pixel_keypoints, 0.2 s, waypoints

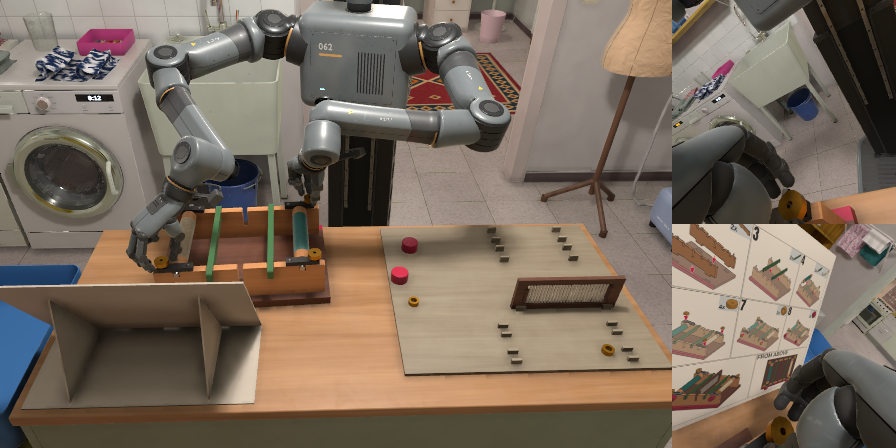R -351 70 1086, -4 81 58, -82 31 -49, 32, tips 17 24 123, 26 72 124, 6 72 124, -13 40 66. L -62 -70 1276, -2 78 62, 43 57 -70, 30, tips 17 -24 123, 26 -71 124, 6 -71 124, -13 -40 66. Base. Camera 839, 1 -80 -60

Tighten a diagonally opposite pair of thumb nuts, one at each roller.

R315474503334539505318557497t500504500i500498500m500498500r500500499 L474387503482460505464446498t500503501i500499501m500499501r500500501 B500500500
